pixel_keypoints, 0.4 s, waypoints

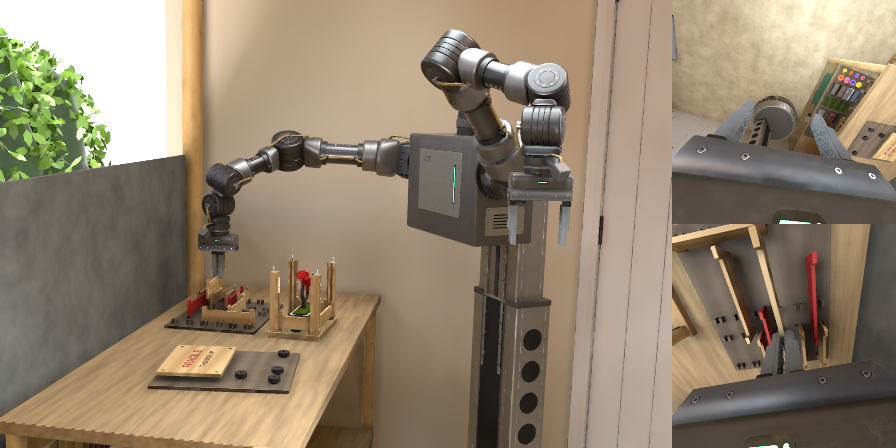R -347 149 2273, -3 99 15, -99 -4 12, 5. L 375 26 1439, -1 99 15, -100 -2 7, 80. Base. Camera 618, 2 -99 -15

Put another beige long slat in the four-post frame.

R424477469426539469421538469 L702424500672519500726521500
